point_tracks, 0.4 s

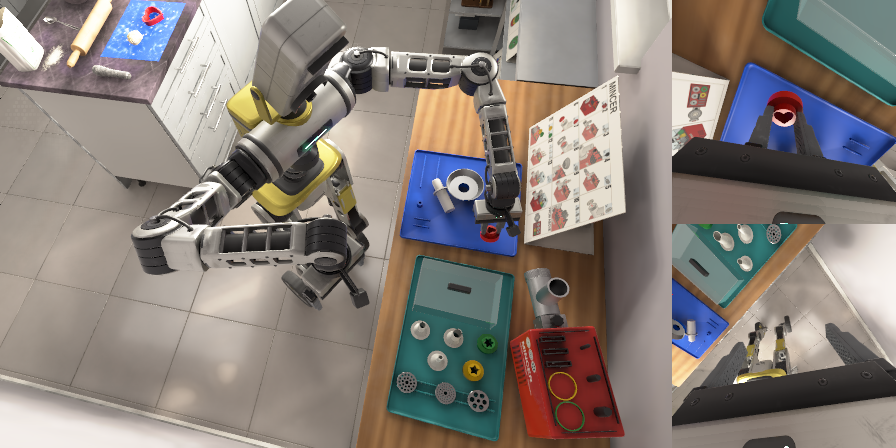R 4 114 850, 9 42 90, -68 69 -25, 110. L 433 14 1207, 15 50 85, -99 7 13, 30. Base. Camera 2076, -9 -42 -90
0: (331.1, 260.2, 0.741)
1: (359.1, 257.5, 0.866)
2: (314.1, 305.2, 0.833)
10: (497.3, 204.9, 1.104)
11: (480.8, 228.5, 1.210)
12: (499.2, 227.3, 1.203)
base: (0.000, 0.000, 0.000)

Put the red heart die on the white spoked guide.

0: (331.1, 260.4, 0.741)
1: (359.2, 257.7, 0.866)
2: (314.1, 305.4, 0.833)
10: (508.4, 195.7, 1.114)
11: (501.0, 235.4, 1.176)
12: (516.4, 234.0, 1.168)
